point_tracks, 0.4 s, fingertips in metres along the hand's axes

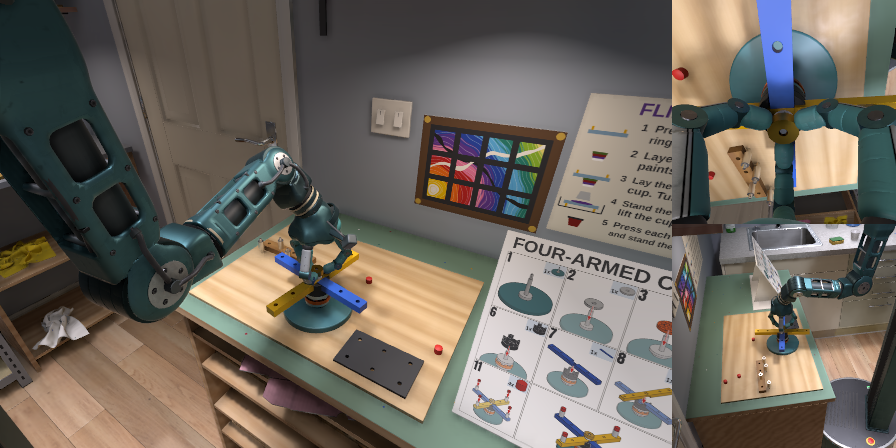R -39 101 718, 1 86 50, -97 13 -21, 25, tips 0 -21 137, 17 10 137, -19 11 137. Base. Camera 547, -1 -87 -50
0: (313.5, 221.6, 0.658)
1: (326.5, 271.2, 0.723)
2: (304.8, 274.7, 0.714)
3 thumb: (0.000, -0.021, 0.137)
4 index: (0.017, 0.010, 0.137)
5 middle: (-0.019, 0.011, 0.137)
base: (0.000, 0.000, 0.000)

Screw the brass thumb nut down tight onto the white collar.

0: (313.4, 221.7, 0.659)
1: (321.2, 275.4, 0.712)
2: (310.4, 270.6, 0.726)
3 thumb: (0.000, -0.017, 0.134)
4 index: (0.010, 0.006, 0.132)
5 middle: (-0.010, 0.006, 0.132)
